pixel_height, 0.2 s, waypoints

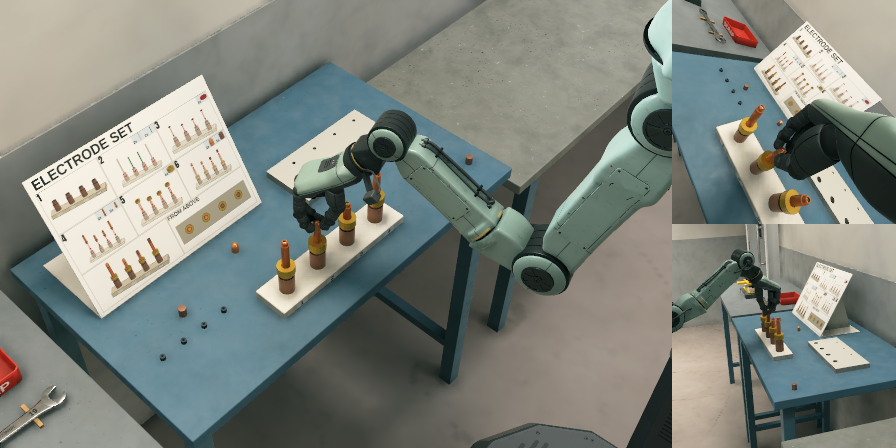R -29 1263 1161, -1 100 0, -97 -1 24, 0, tips 19 47 148, 31 71 150, 8 58 146, -13 52 67. Base. Camera 1402, 0 74 68, 100 0 0

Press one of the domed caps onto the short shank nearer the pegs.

R318220142500500499500t503524490i497487496m499499500r500499500 B500500500
